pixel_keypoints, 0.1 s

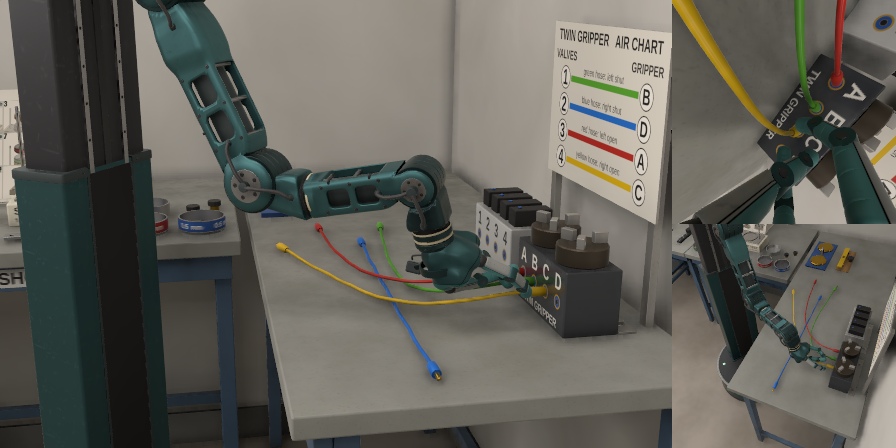R 267 106 1369, 79 47 39, 53 -85 -5, 43, tips 0 35 135, 21 12 155, -26 15 158. Base. Camera 526, -1 -96 -27

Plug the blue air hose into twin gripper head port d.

R610545502659618500676577499t500500500i494496506m509494503 B500500500
